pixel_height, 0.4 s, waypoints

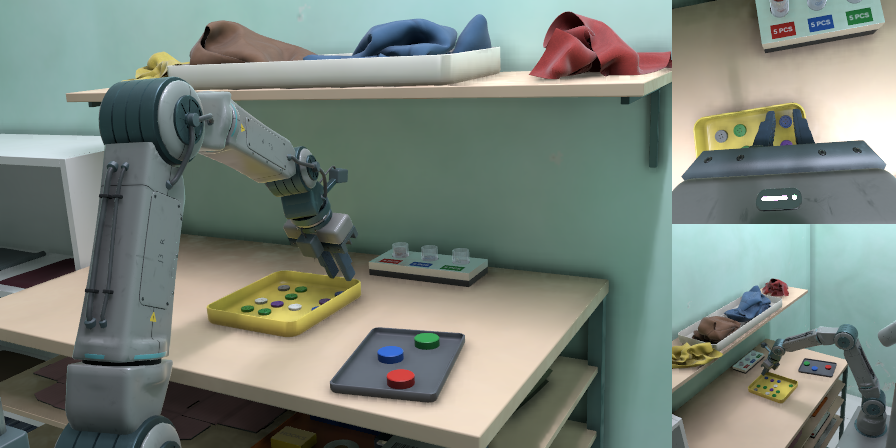R -18 403 1298, 30 87 40, 81 0 -59, 25. Base. Camera 451, -2 24 97, 100 6 0

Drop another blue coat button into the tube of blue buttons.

R341285021500500500500 B500500500
